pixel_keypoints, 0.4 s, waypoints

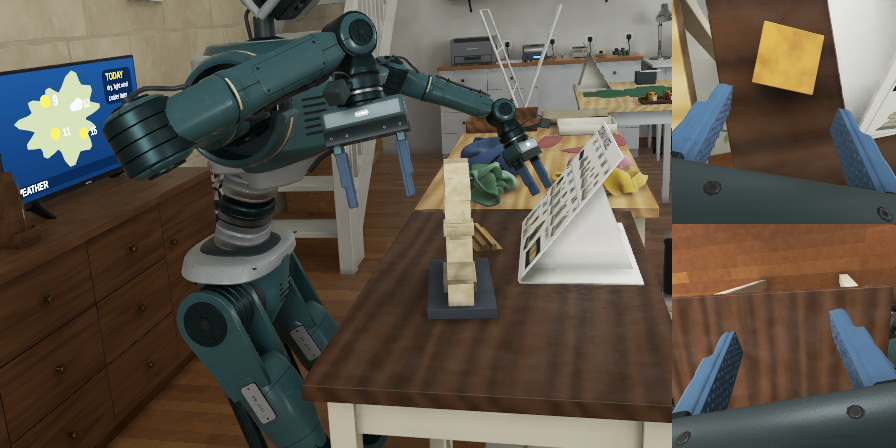R 59 -41 1032, 21 98 2, -96 20 17, 66. L 507 -93 1921, 47 88 -7, -58 25 -78, 74. Base. Camera 522, -7 -96 -26

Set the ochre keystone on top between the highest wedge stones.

R525321500 L692393494
